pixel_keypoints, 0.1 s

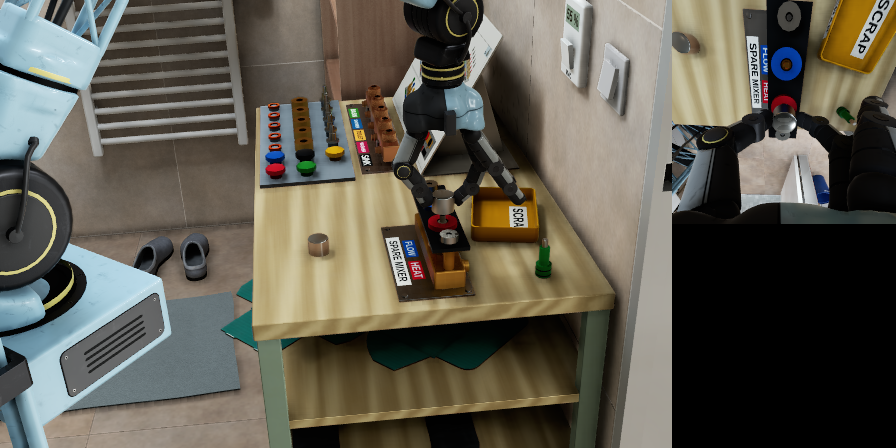R 160 -47 1307, 6 87 48, 100 -8 4, 26, tips 0 -25 175, 30 107 171, 0 24 177, -30 107 171. Camera 724, -6 -88 -47

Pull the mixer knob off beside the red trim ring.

R595331494585444495606443493t500533484i500502499m500452472r500502499
